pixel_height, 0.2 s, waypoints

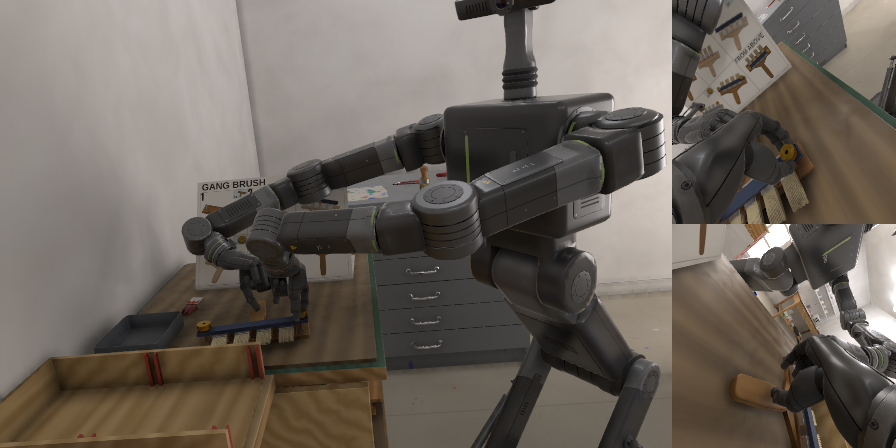R -200 428 1016, 24 88 -40, 94 -32 -15, 18, tips 15 24 124, 15 71 125, 6 43 74, -10 40 66, -22 39 60. L -117 413 920, -1 100 1, -5 1 -100, 18, tips 14 -30 124, 24 -64 126, 6 -63 125, -10 -43 55, -22 -42 51. Base. Camera 473, -3 25 97, 100 10 0

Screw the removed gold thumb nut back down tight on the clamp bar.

R265303039501500499516t504484501i500500500m500500500r500500500l500500500 L299309059499496499498t500501500i500499500m500499500r500500500l501501501 B500500500
